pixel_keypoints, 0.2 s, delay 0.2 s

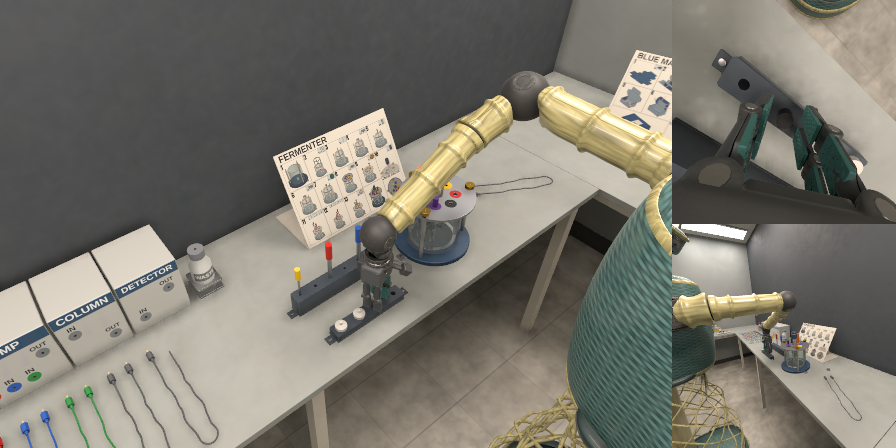R 107 193 1346, 4 73 68, -50 60 -62, 36. Base. Camera 1112, -3 -73 -68

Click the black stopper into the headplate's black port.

R540564502544599502534621502 B500500500
